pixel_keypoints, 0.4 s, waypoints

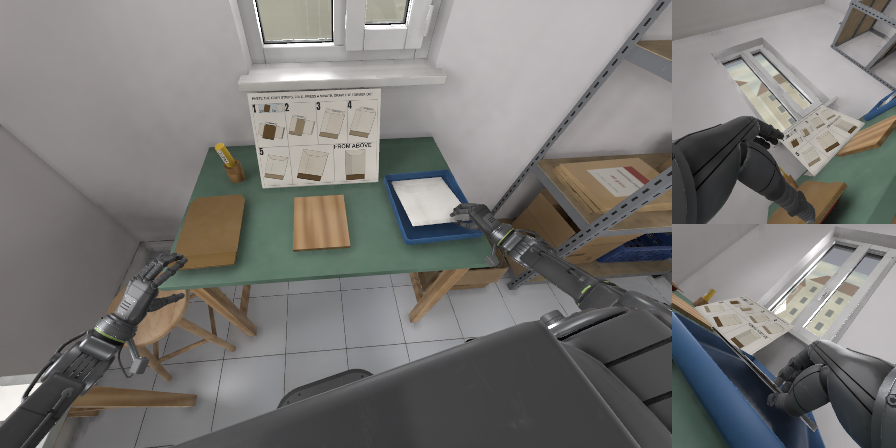R 362 -23 748, -44 -9 89, -39 -88 -28, 8, tips 14 25 105, 17 45 105, 2 46 105, -10 43 102, -23 42 91. L -347 123 548, 35 -25 90, -25 90 35, 81, tips 12 10 103, 18 -89 104, 4 -90 105, -11 -90 102, -24 -88 86. Base. Camera 633, 0 -60 -80

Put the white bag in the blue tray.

R653490514616496513614488519t499501499i500499500m500499500r500500500l500500500 L284625501t500499500i500500500m500500500r500501500l500500500 B500500500
